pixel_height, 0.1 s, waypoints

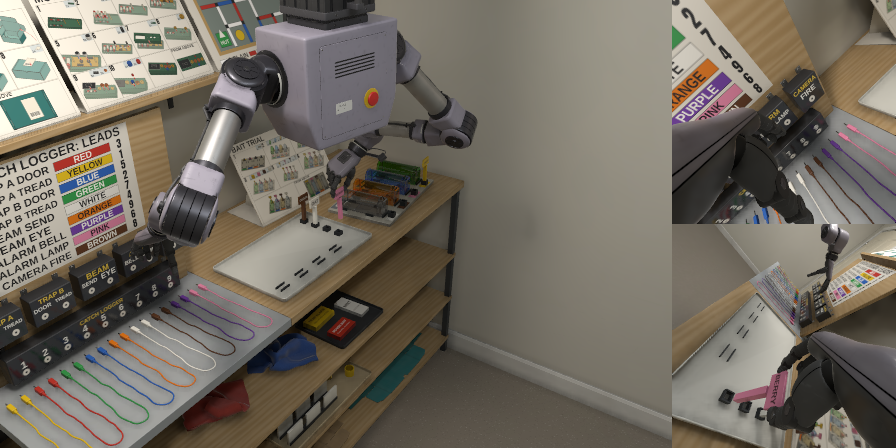R -14 895 1838, -23 96 17, -71 -5 -70, 28, tips 13 16 124, 23 74 126, 5 44 66, -12 41 58, -27 38 54. L -468 856 1355, 0 100 0, 69 0 -73, 96, tips 15 12 123, 26 -105 124, 5 -106 125, -16 -106 122, -40 -102 103. Base. Camera 1060, -1 49 87, 100 2 0

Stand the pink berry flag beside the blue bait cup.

R344176195485529478485t504521496i498479495m500500497r500501498l500501498 L162261204500500500500 B500500500
